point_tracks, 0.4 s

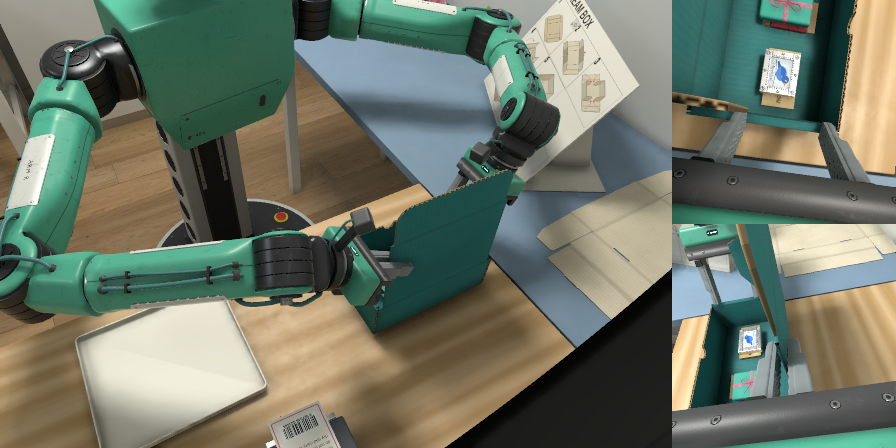R 96 61 780, 77 5 64, 46 65 -61, 8. L 228 -12 956, -41 76 50, -46 -65 60, 72. Base. Camera 1585, 1 -67 -74
0: (337.5, 263.6, 0.703)
1: (394.3, 257.4, 0.788)
2: (404.5, 270.5, 0.771)
10: (497.5, 162.8, 0.896)
11: (444.9, 200.5, 0.984)
12: (475.7, 233.3, 0.928)
base: (0.000, 0.000, 0.000)

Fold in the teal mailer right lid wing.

0: (327.4, 261.2, 0.708)
1: (377.1, 245.7, 0.806)
2: (401.8, 276.6, 0.765)
10: (495.6, 168.0, 0.903)
11: (444.0, 204.7, 0.993)
12: (474.4, 237.7, 0.938)
